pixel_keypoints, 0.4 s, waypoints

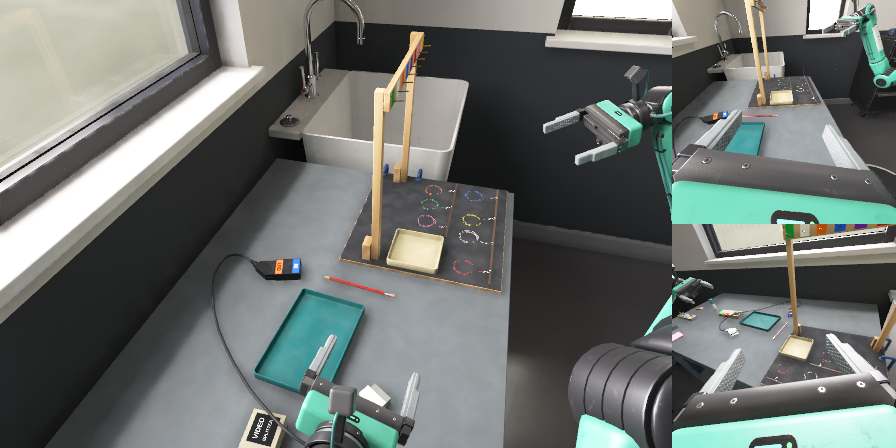R 468 -167 904, -94 34 8, -18 -66 73, 110. L 47 189 594, 33 -43 84, 91 38 -17, 110. Camera 1549, -4 -77 -64

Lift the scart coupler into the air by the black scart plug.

R784345500745403500710353500 L499777559559735577492643542
